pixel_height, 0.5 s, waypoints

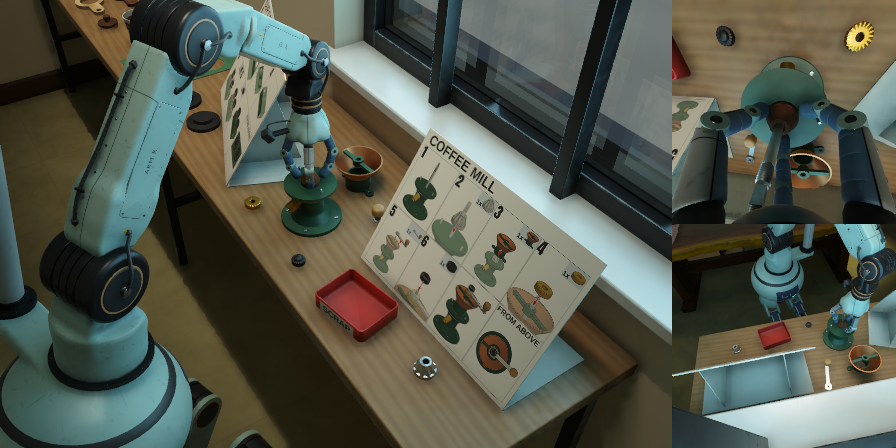R -58 876 1113, 1 99 -15, -4 15 99, 42, tips 0 -28 147, 26 14 146, -26 14 147. Camera 988, 0 67 74, 100 1 0

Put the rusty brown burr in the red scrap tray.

R309177104499500500481t500507497i489495497m512494497
